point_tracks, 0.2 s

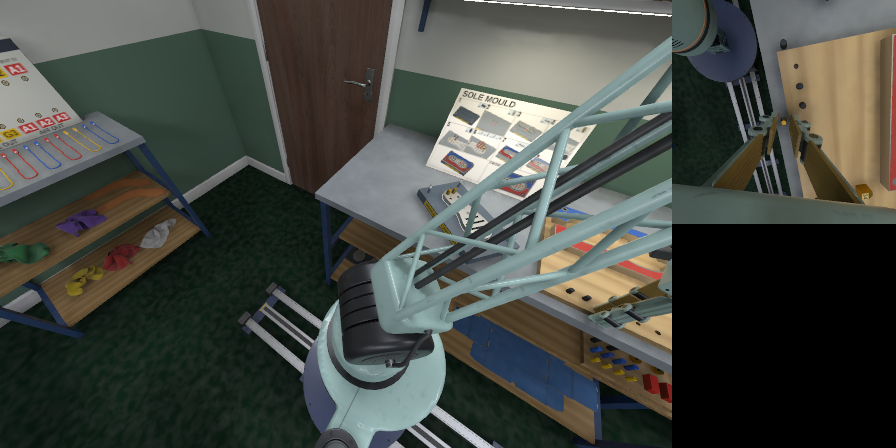R 647 216 534, 0 63 78, 80 -47 39, 24. Base. Camera 595, 0 -63 -77
0: (664.0, 294.3, 0.441)
1: (603.3, 319.5, 0.525)
2: (609.4, 307.9, 0.542)
base: (0.000, 0.000, 0.000)

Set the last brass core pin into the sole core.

0: (663.7, 294.3, 0.441)
1: (603.1, 319.6, 0.526)
2: (609.3, 308.0, 0.543)
